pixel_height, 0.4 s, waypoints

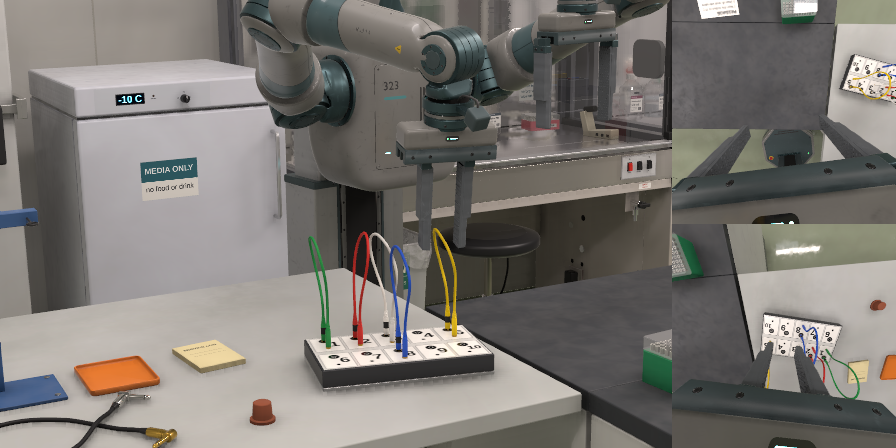R 139 375 1518, -3 99 13, -98 0 -22, 39. L 379 246 1796, 0 100 0, -83 0 -56, 128. Camera 575, -1 22 97, 100 2 0

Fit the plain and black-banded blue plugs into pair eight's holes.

R444221225500500500500 L574116328500500500500
